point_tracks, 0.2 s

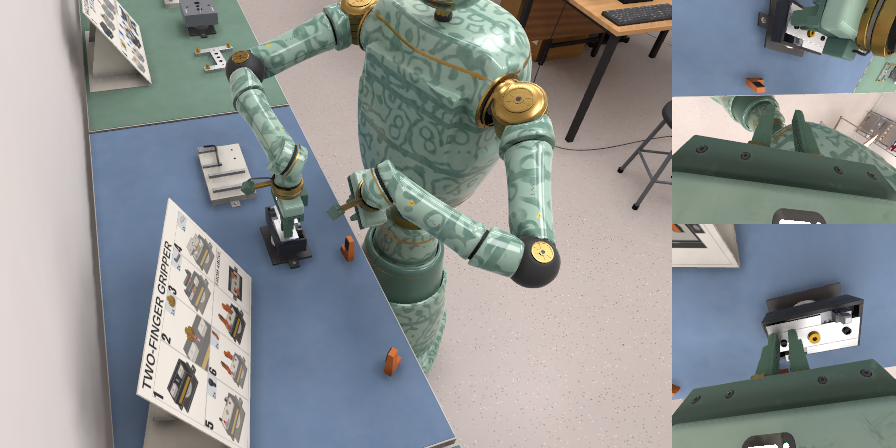R -115 13 1309, -7 71 70, -33 -68 65, 13. L 39 -32 1213, -24 18 95, -23 -96 13, 25. Base. Camera 1040, 7 -70 -71
0: (286.0, 190.0, 1.225)
1: (287.7, 233.3, 1.298)
2: (283.9, 223.5, 1.320)
10: (369.7, 195.4, 1.099)
11: (350.6, 198.1, 1.216)
12: (355.5, 218.2, 1.211)
base: (0.000, 0.000, 0.000)

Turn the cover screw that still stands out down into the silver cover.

0: (287.5, 193.0, 1.219)
1: (289.1, 236.0, 1.294)
2: (285.3, 226.3, 1.315)
10: (369.1, 195.0, 1.100)
11: (350.1, 197.8, 1.217)
12: (355.1, 217.9, 1.211)
base: (0.000, 0.000, -0.002)
